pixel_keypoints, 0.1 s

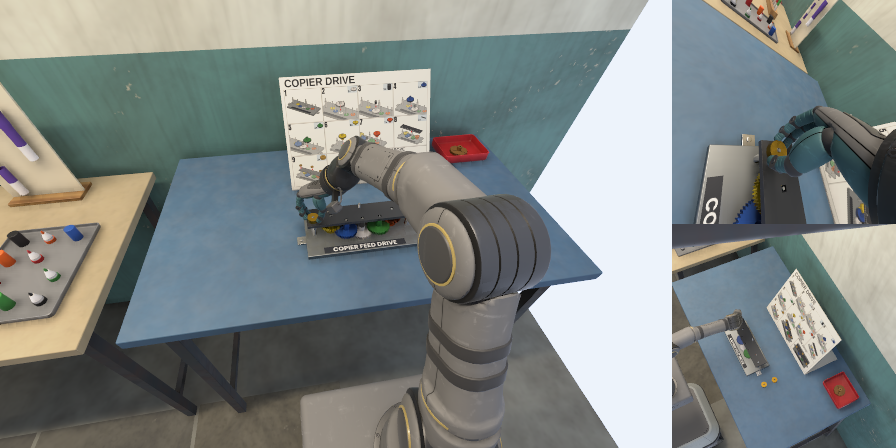R -55 -17 702, 0 70 72, -87 -36 35, 20, tips 12 23 104, 20 55 105, 5 56 105. Base. Head -9 47. Camera 573, 0 -69 -73

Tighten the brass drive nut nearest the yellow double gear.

R472425499478491499473481500t502518494i499492498m500491497 B500500500
